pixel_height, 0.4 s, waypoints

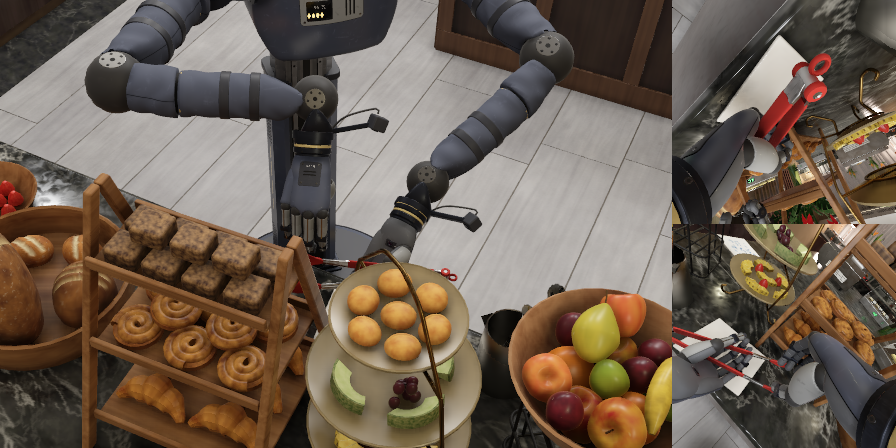R -14 1042 1010, 5 100 -1, -14 0 -99, 26, tips 15 26 124, 21 67 125, 4 68 125, -13 68 122, -28 70 109. L 70 1104 947, -49 -19 -85, 16 -98 12, 0, tips 14 -44 122, 22 -54 125, 4 -53 125, -12 -67 122, -28 -58 109. Camera 1249, 1 71 70, 100 -1 0

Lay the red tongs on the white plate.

R326237201500503500500t500500500i500500500m500501500r500500500l500500500 L372293145500500500500t502490496i499508497m500503498r500502499l501500501
